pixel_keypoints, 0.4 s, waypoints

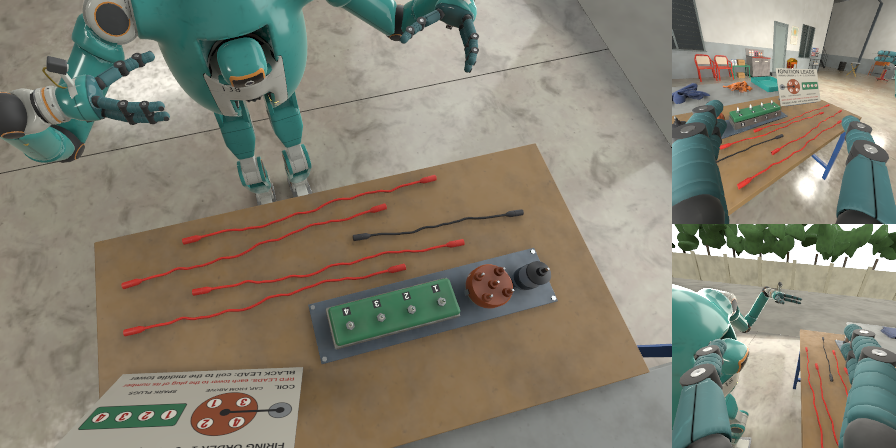R -329 -250 666, 93 -30 19, 36 82 -44, 126, tips 0 -75 146, 12 74 147, -12 74 147. L 216 -369 791, -42 88 -25, -91 -41 9, 126, tips 0 75 145, 12 -74 147, -12 -74 147. Base. Camera 951, 1 -34 -94

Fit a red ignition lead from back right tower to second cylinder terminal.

R244312499 L619176499569220499633257498 B506510501
